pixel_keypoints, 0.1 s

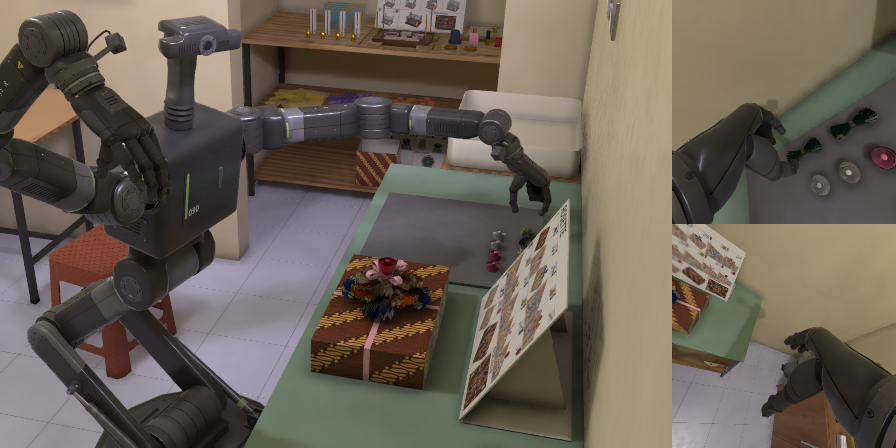R -295 -65 1220, -1 89 45, 87 23 -43, 96, tips 15 -12 123, 21 106 124, 4 106 125, -13 107 122, -28 104 102. L 468 -35 2043, -2 89 45, -97 -13 21, 30, tips 15 -16 124, 15 -77 125, 6 -44 74, -10 -40 66, -21 -39 60. Base. Camera 977, 1 -89 -45

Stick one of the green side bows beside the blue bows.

R289314500 L697427509682492509700495509t499500500m500500500r500500500l501500499 B500500500
